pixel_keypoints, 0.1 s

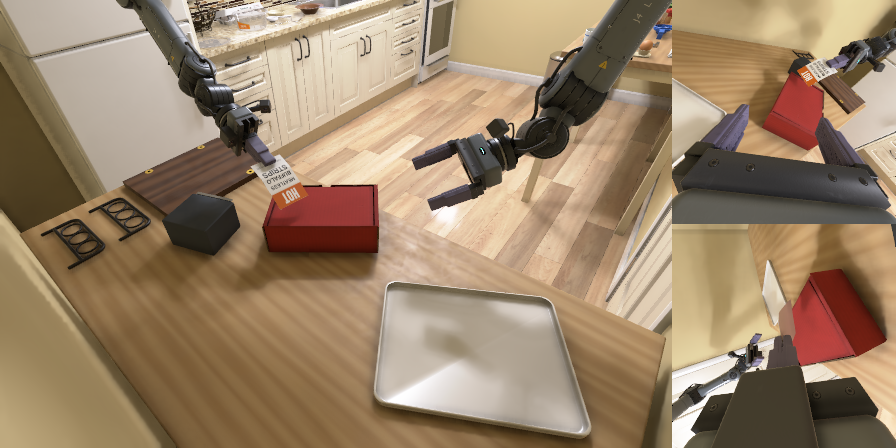R -148 -135 796, 63 73 -27, -27 53 80, 0. L 173 -80 702, -91 35 24, -15 -80 58, 94. Base. Camera 1430, -6 -76 -64

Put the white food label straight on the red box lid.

R402356478441405496439411489 L653399500 B500500500
